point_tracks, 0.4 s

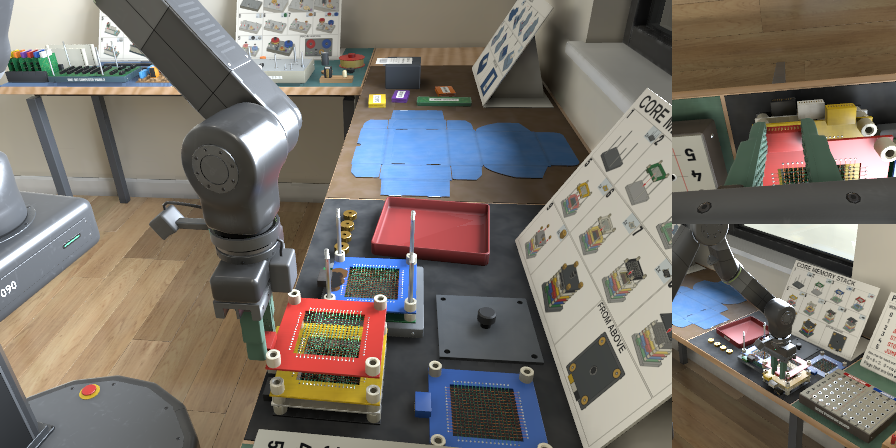R -84 129 606, 4 86 50, 14 -50 85, 27. Base. Camera 1241, -4 -86 -50
0: (247.3, 247.6, 0.546)
1: (254.8, 351.6, 0.586)
2: (265.5, 323.1, 0.626)
base: (0.000, 0.000, 0.000)

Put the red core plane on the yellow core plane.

0: (250.1, 263.8, 0.555)
1: (260.6, 356.4, 0.607)
2: (265.0, 344.0, 0.624)
